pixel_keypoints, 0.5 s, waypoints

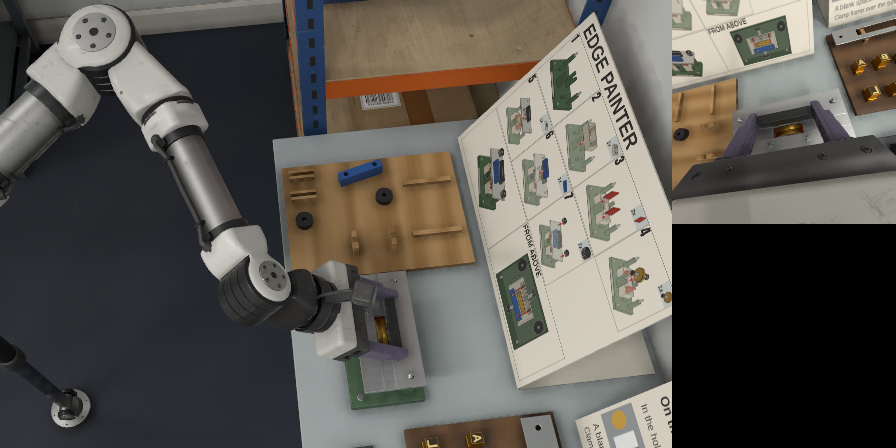R 73 130 1000, 74 25 63, 12 86 -49, 72. Base. Camera 1017, -1 -49 -87

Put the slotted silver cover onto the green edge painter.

R486612485549584490561697483 B501500500
